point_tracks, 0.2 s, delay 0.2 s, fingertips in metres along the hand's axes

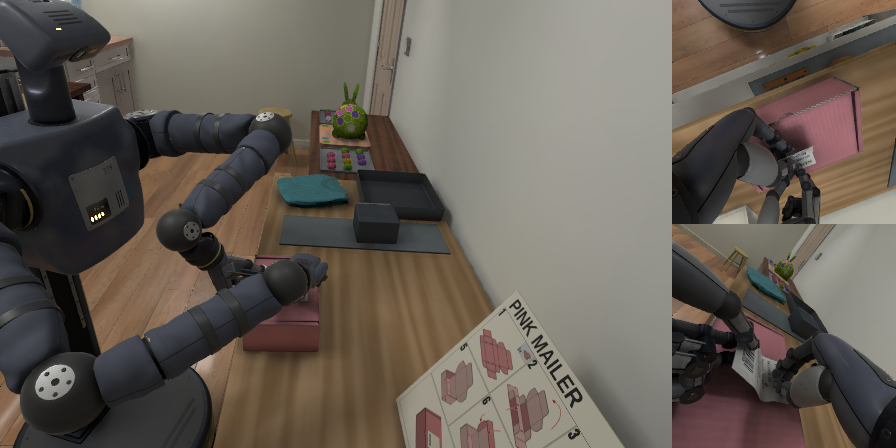R -75 140 871, 0 65 76, 22 -74 63, 0, tips 16 44 122, 24 55 126, 6 56 125, -10 40 67, -21 39 60. L -148 114 858, 85 13 52, 39 -82 -42, 0, tips 15 -37 124, 23 -51 126, 6 -52 123, -10 -43 56, -22 -42 51. Base. Camera 1428, 8 -86 -50
0: (295.9, 255.8, 0.780)
1: (298.4, 293.3, 0.865)
2: (301.0, 285.3, 0.877)
3 thumb: (0.016, 0.044, 0.122)
4 index: (0.024, 0.055, 0.126)
5 middle: (0.006, 0.056, 0.125)
6 ring: (-0.010, 0.040, 0.067)
7 little: (-0.021, 0.039, 0.060)
10: (206.0, 273.6, 0.797)
11: (265.6, 274.0, 0.854)
12: (262.6, 281.3, 0.863)
13 thumb: (0.015, -0.037, 0.124)
14 index: (0.023, -0.051, 0.126)
15 middle: (0.006, -0.052, 0.123)
16 ring: (-0.010, -0.043, 0.056)
17 little: (-0.022, -0.042, 0.051)
base: (0.000, 0.000, 0.000)

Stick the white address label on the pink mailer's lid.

0: (296.1, 258.2, 0.784)
1: (297.7, 297.3, 0.866)
2: (301.5, 285.7, 0.884)
3 thumb: (0.014, 0.031, 0.125)
4 index: (0.023, 0.055, 0.125)
5 middle: (0.007, 0.056, 0.125)
6 ring: (-0.011, 0.040, 0.066)
10: (206.4, 273.7, 0.796)
11: (268.4, 268.2, 0.847)
12: (260.6, 287.3, 0.869)
13 thumb: (0.015, -0.025, 0.124)
14 index: (0.023, -0.071, 0.125)
15 middle: (0.006, -0.074, 0.125)
16 ring: (-0.010, -0.042, 0.061)
17 little: (-0.021, -0.041, 0.054)
